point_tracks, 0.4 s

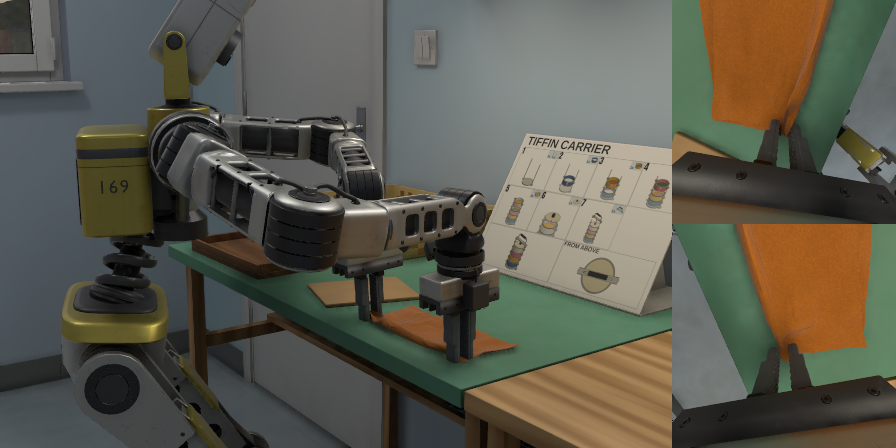R 179 185 1226, 3 97 24, 84 -16 52, 14. L 57 147 1414, 6 98 21, -84 16 -52, 14. Base. Camera 446, -1 -98 -20
0: (458.7, 271.1, 1.198)
1: (449.6, 353.3, 1.217)
2: (467.6, 347.8, 1.235)
10: (365.5, 241.1, 1.389)
11: (361.0, 313.1, 1.405)
12: (377.8, 308.7, 1.423)
base: (0.000, 0.000, 0.000)

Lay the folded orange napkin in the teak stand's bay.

0: (463.5, 272.0, 1.202)
1: (456.0, 353.2, 1.224)
2: (470.3, 348.7, 1.238)
10: (369.6, 242.6, 1.394)
11: (366.6, 313.9, 1.413)
12: (379.6, 310.4, 1.427)
